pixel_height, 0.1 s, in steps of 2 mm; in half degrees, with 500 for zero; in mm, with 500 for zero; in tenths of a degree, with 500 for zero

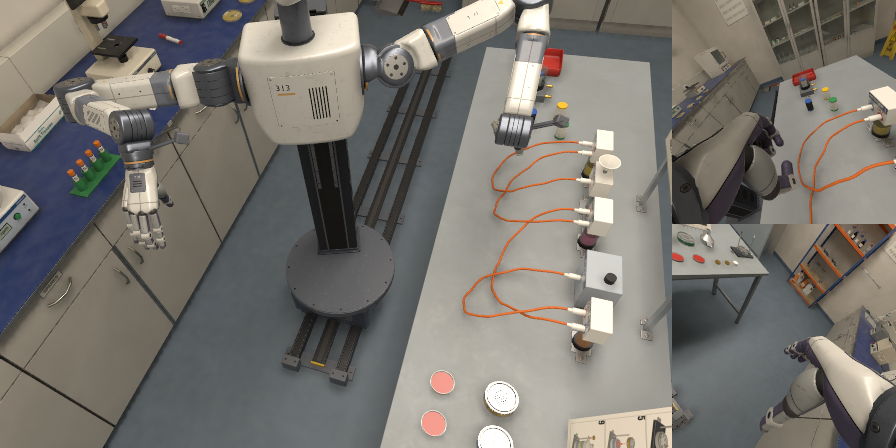R -470 812 669, 0 100 0, 2 0 -100, 96, tips 15 -12 123, 21 106 124, 4 106 125, -13 107 122, -28 104 102. L 390 911 946, 27 95 15, -3 16 -99, 13, tips 17 -27 107, 17 -67 108, 6 -43 74, -10 -40 66, -22 -40 59. Base. Camera 1928, -8 78 61, 100 10 0

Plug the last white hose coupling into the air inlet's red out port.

R164222558 L515142509500500501501t500500500i500500500m500500500r500500500l501500499 B500500500
